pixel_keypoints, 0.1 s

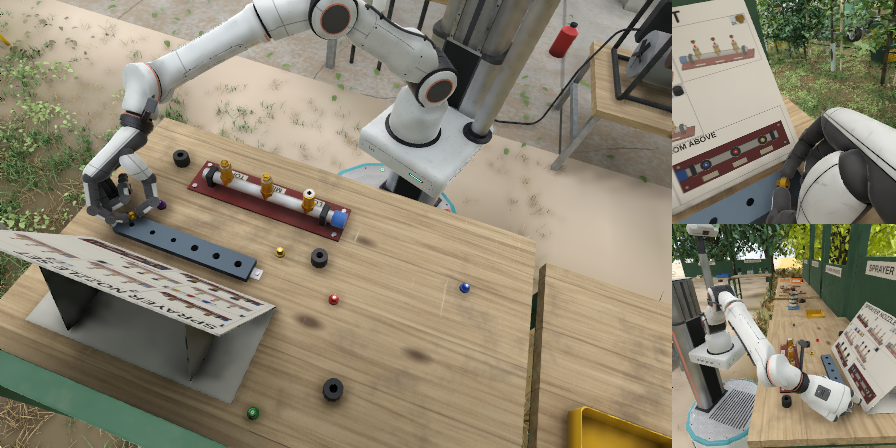R -432 -8 847, 28 92 28, -87 37 -34, 4, tips 24 47 154, 25 83 157, 9 62 97, -14 58 86, -31 57 78. Camera 767, 9 -55 -83

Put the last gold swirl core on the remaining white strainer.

R272409491301488490293492492t500502499i500499498m500500500r500500500l501501501
